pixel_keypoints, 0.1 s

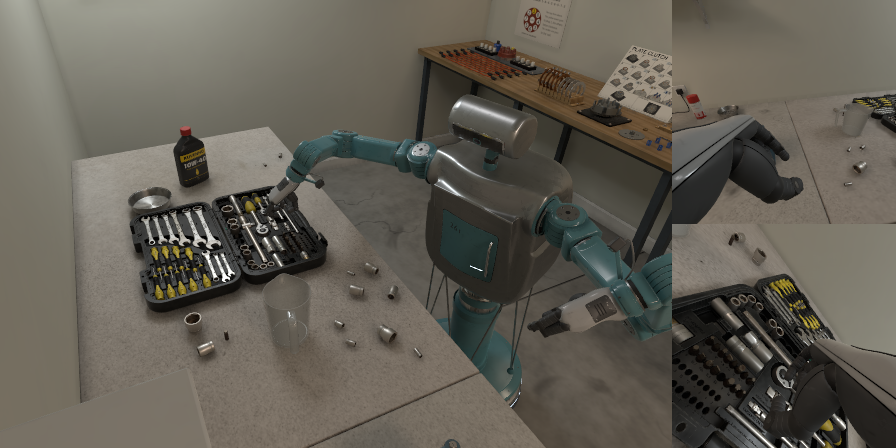R -170 -27 1545, 2 71 70, -91 31 -29, 15, tips 17 25 106, 17 69 107, 7 43 74. L 386 182 902, -36 36 86, 81 -33 48, 17, tips 15 -24 124, 15 -70 126, 7 -43 74. Base. Camera 1807, 1 -82 -57

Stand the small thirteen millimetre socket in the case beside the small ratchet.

R454455473462493478450501473t500499500i500500500m500500500 L755623500707637499698648502t500500500i500501500m500500500 B500500500
